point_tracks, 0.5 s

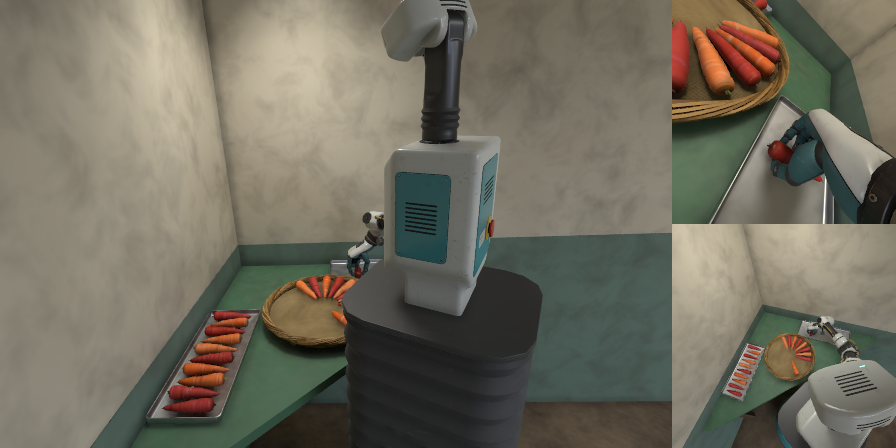R 88 196 1485, 5 94 34, -100 3 5, 16, tips 15 25 124, 16 68 126, 6 43 74, -10 41 66, -21 39 60. Base. Camera 717, -5 -94 -34
0: (356.1, 244.2, 1.445)
1: (361.3, 271.5, 1.485)
2: (352.4, 271.7, 1.486)
3: (0.015, 0.025, 0.124)
4: (0.016, 0.068, 0.126)
5: (0.006, 0.043, 0.074)
6: (-0.010, 0.041, 0.066)
7: (-0.021, 0.039, 0.060)
base: (0.000, 0.000, 0.000)

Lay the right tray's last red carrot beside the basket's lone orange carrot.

0: (356.2, 243.4, 1.444)
1: (359.4, 270.8, 1.484)
2: (354.5, 270.9, 1.485)
3: (0.016, 0.046, 0.118)
4: (0.018, 0.048, 0.119)
5: (0.006, 0.043, 0.069)
6: (-0.010, 0.041, 0.061)
7: (-0.020, 0.040, 0.054)
